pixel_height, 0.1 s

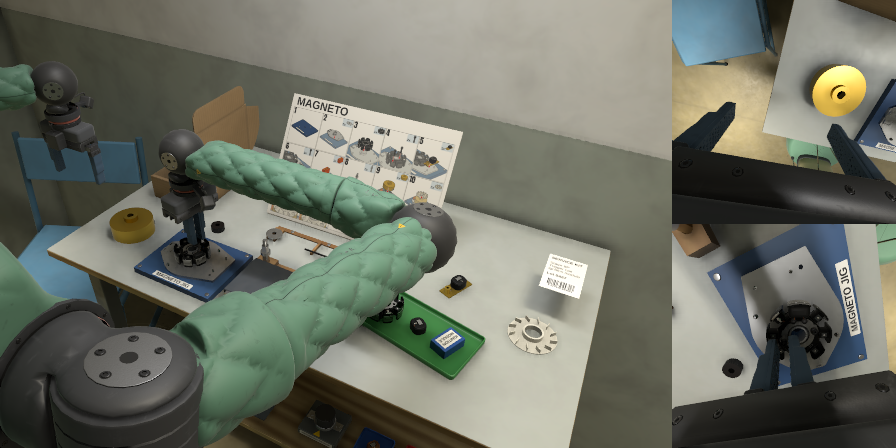R -289 752 968, 1 100 0, -61 1 -79, 13. L -564 668 1090, 0 100 0, 90 0 -43, 110. Base. Camera 818, 1 59 81, 100 -2 0

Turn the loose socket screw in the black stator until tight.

R195235067499443501500 L079171150500500500500
